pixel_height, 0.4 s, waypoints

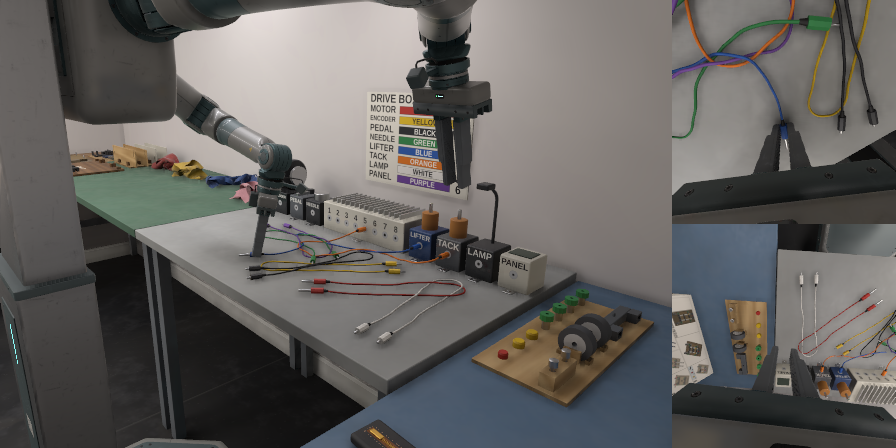R 214 165 852, 18 97 14, -60 -1 80, 22. L -212 443 1254, -22 98 -3, 14 0 -99, 14. Base. Camera 460, 0 28 96, 100 0 0

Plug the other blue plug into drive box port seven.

R456178295 L256251013500500500499
